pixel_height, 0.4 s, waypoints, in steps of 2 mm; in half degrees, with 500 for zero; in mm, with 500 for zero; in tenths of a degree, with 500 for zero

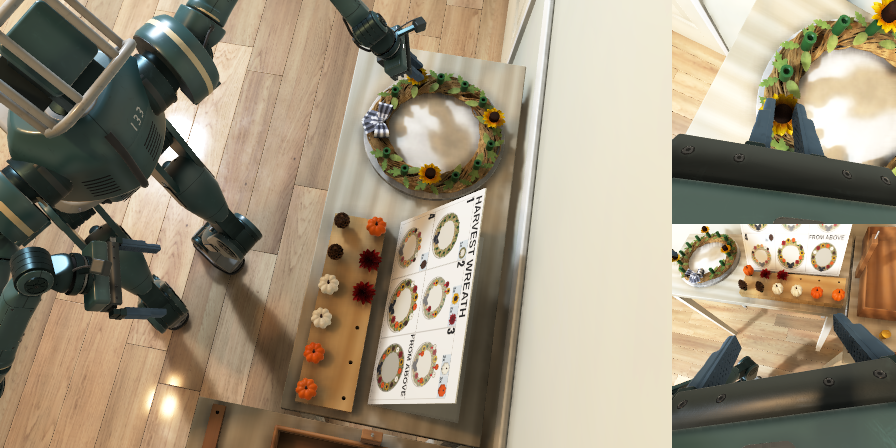R -342 1210 363, 76 65 12, 18 -3 -98, 110. L 167 1467 955, 57 82 3, 4 1 -100, 22. Base. Camera 2336, -2 93 36, 100 2 0

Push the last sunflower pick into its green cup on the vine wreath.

R154279563 L417070434500500501512
